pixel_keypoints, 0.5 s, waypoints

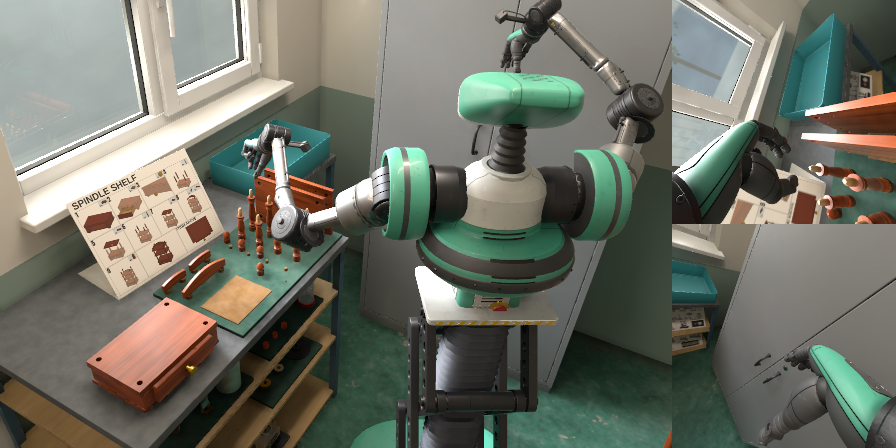R 493 -433 1608, -4 82 57, -4 -57 82, 96, tips 15 -12 123, 21 106 124, 4 106 125, -13 107 122, -28 104 102. L -250 -165 1759, -39 75 54, 24 64 -73, 33, tips 15 -23 124, 23 -72 125, 6 -71 125, -10 -40 66, -21 -39 59. Base. Camera 1112, 3 -82 -57

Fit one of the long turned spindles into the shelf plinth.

R681206500678281500666260500 L415374507417433507411419510t500502501i500499500m500499501r500500500l500500500 B500500500
